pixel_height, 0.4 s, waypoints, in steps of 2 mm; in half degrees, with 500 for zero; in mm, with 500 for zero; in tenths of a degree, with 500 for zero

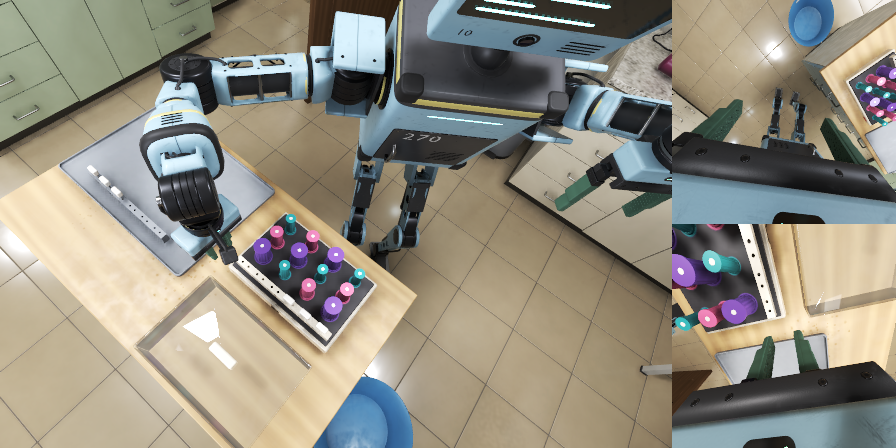R -150 661 279, 3 100 3, -63 4 -78, 28. L 475 408 277, 0 100 0, -100 0 1, 110. Base. Camera 1692, 12 88 46, 99 -13 0

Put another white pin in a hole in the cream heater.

R160208516498500502506 L597204642 B500500500
